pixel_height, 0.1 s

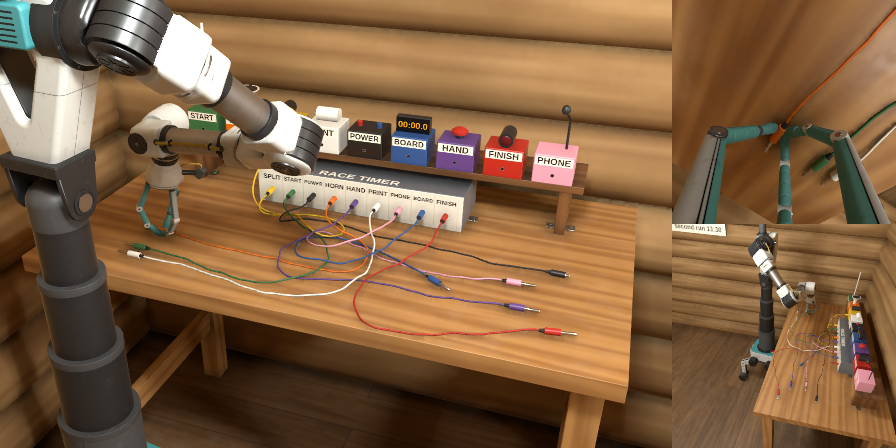R -421 847 1552, -18 97 14, -30 9 -95, 6, tips 0 -17 198, 4 4 195, -4 4 197. Base. Camera 856, 0 47 88, 100 1 0

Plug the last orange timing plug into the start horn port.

R162232006499500499499t500499500i501500500m499500500 B500500500
